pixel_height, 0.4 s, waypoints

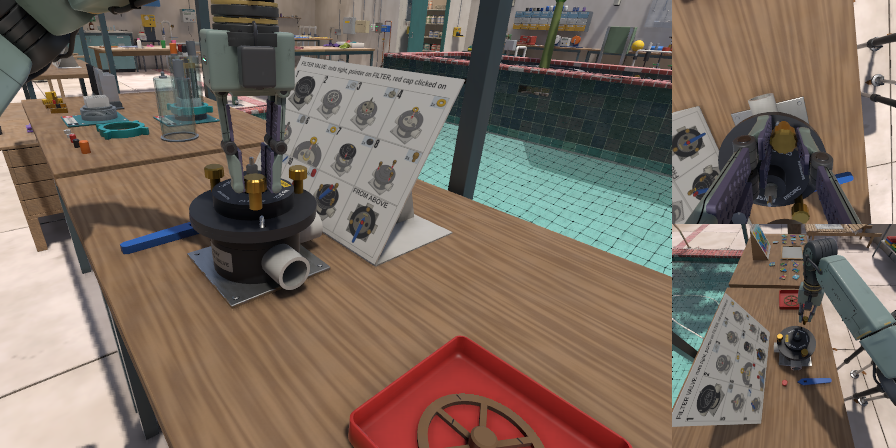R -89 156 434, -1 100 -1, -91 -1 -41, 25. Camera 331, 1 45 89, 100 -3 0

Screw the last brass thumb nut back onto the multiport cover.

R260178164500471500495
